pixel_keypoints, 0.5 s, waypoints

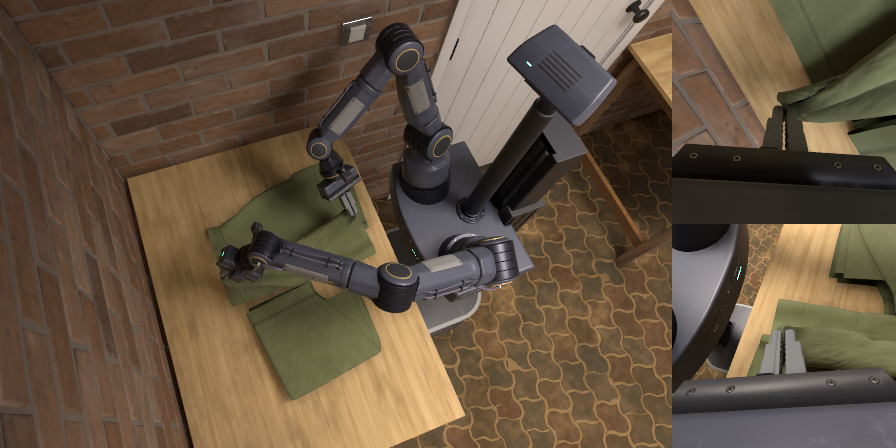R 44 -40 1453, 39 77 51, -75 58 -30, 3. L -294 132 1361, -57 32 75, 79 45 41, 3. Base. Camera 1448, 6 -39 -92

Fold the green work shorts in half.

R484410525507450529503456530 L407535528388554523383548526
